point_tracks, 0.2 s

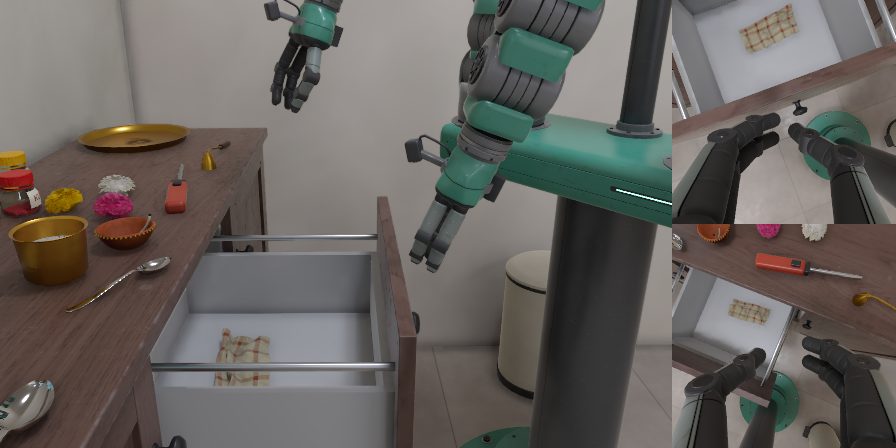R -73 -198 978, -33 93 18, -41 -31 86, 39, tips 0 -29 145, 12 28 147, -12 28 147. L 120 37 787, -32 82 47, 41 -33 85, 8, tips 0 13 146, 12 -12 147, -12 -12 146. Camera 1102, -1 -94 -35
0: (313.6, 24.3, 0.957)
1: (295.7, 101.3, 0.953)
2: (282.9, 96.1, 1.004)
3: (0.000, -0.029, 0.145)
4: (0.012, 0.028, 0.147)
5: (-0.012, 0.028, 0.147)
10: (468.4, 171.2, 0.730)
11: (432.0, 248.3, 0.799)
12: (425.8, 256.4, 0.775)
13: (0.000, 0.013, 0.146)
14: (0.012, -0.012, 0.147)
15: (-0.012, -0.012, 0.146)

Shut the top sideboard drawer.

0: (313.3, 24.5, 0.956)
1: (295.4, 101.7, 0.952)
2: (282.6, 96.3, 1.003)
10: (468.5, 193.1, 0.740)
11: (429.2, 266.9, 0.807)
12: (423.6, 275.3, 0.782)
13: (0.000, 0.014, 0.145)
